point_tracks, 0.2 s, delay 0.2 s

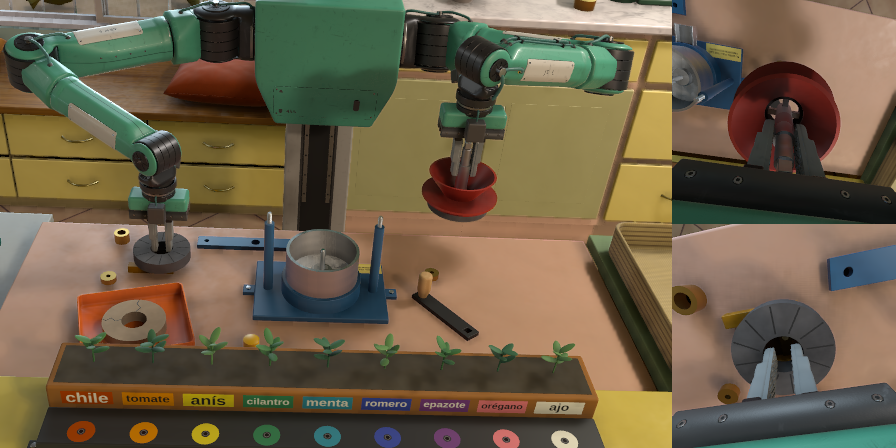R -351 41 1627, -7 83 55, 100 4 6, 17. L 233 -102 1474, -6 82 56, 100 4 5, 22. Base. Camera 1791, 6 -83 -56
0: (157.8, 192.5, 1.561)
1: (151.7, 242.8, 1.626)
2: (170.2, 243.5, 1.628)
10: (473.0, 107.8, 1.406)
11: (474.1, 167.7, 1.475)
12: (451.3, 166.7, 1.473)
base: (0.000, 0.000, 0.000)

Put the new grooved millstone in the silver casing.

0: (157.9, 195.9, 1.565)
1: (149.1, 245.9, 1.630)
2: (173.1, 246.6, 1.633)
10: (473.4, 106.2, 1.405)
11: (468.3, 166.0, 1.473)
12: (457.5, 165.5, 1.472)
